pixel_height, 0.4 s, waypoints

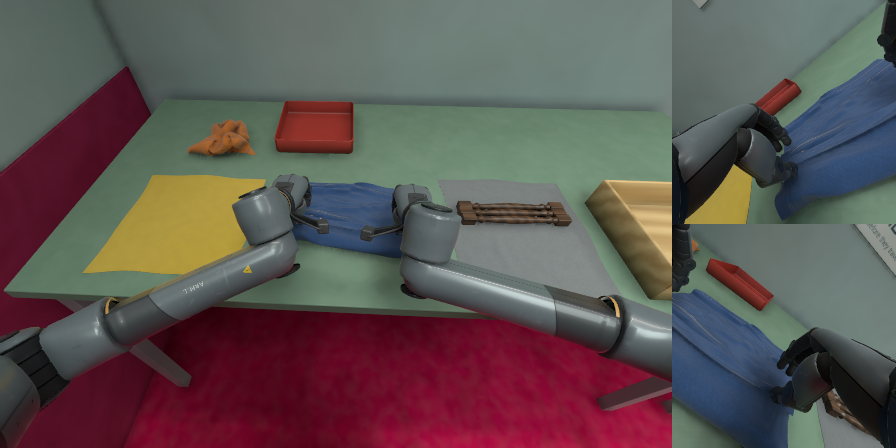R 135 492 447, 3 95 31, 11 -31 95, 26, tips 16 25 123, 25 68 124, 6 68 124, -15 68 121. L -75 493 474, 4 95 30, -9 30 -95, 26, tips 17 -25 123, 25 -68 125, 6 -68 124, -14 -68 121. Base. Head 0 49. Camera 537, 0 75 66, 100 0 0

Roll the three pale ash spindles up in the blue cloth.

R398215044500500500499t501501500i500500500m500500500r500499500 L301206044t500500500i500500500m500500500r500500500 B500500500 E500500
